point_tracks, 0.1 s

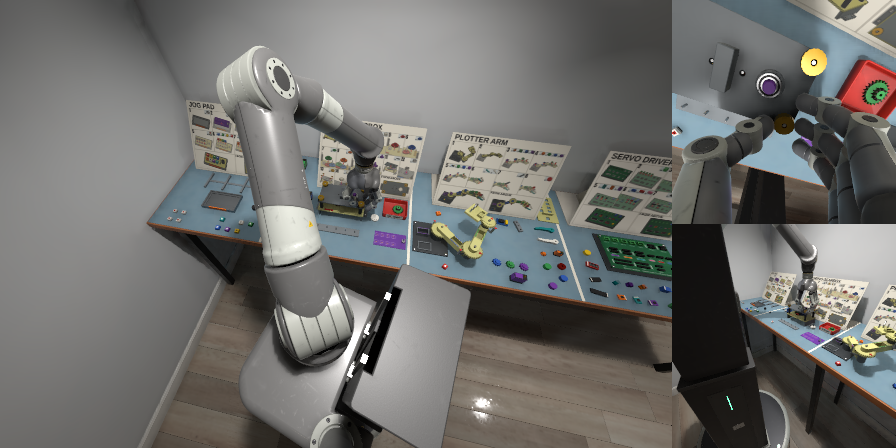R 97 -87 974, 3 56 83, 99 -13 5, 23, tips 0 -24 176, 30 21 178, 0 22 178, -30 22 178. Base. Head -64 56. Camera 874, 0 -56 -83
0: (362.0, 178.5, 0.875)
1: (354.8, 201.2, 0.973)
2: (365.8, 199.7, 0.976)
3: (0.000, -0.024, 0.176)
4: (0.030, 0.021, 0.178)
5: (0.000, 0.022, 0.178)
6: (-0.030, 0.022, 0.178)
base: (0.000, 0.000, 0.000)
head: (-1.117, 0.976)

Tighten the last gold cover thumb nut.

0: (361.7, 178.8, 0.874)
1: (356.7, 201.5, 0.972)
2: (363.2, 199.7, 0.976)
3: (0.000, -0.021, 0.176)
4: (0.030, 0.019, 0.178)
5: (0.000, 0.019, 0.178)
6: (-0.030, 0.019, 0.178)
